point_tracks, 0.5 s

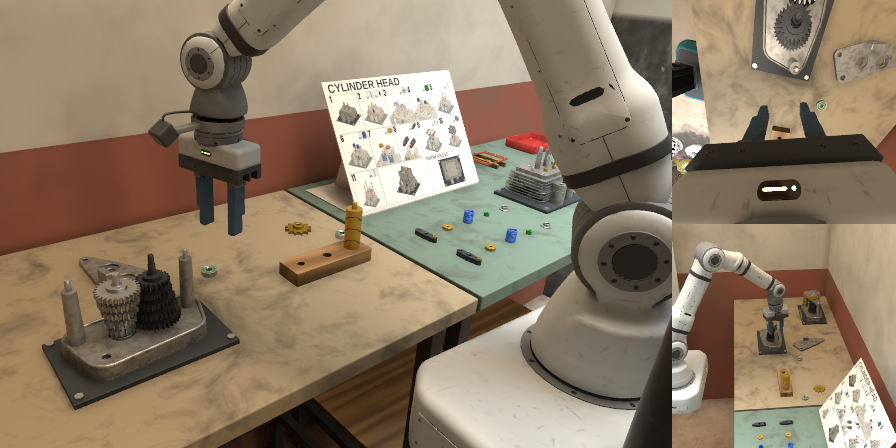R -165 -5 796, -6 91 42, -83 -28 48, 44. Base. Camera 496, 6 -90 -42
0: (217.7, 138.3, 0.746)
1: (236.7, 225.9, 0.781)
2: (203.6, 213.5, 0.812)
base: (0.000, 0.000, 0.000)

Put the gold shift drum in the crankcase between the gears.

0: (292.2, 124.8, 0.831)
1: (309.6, 202.3, 0.873)
2: (271.3, 195.9, 0.888)
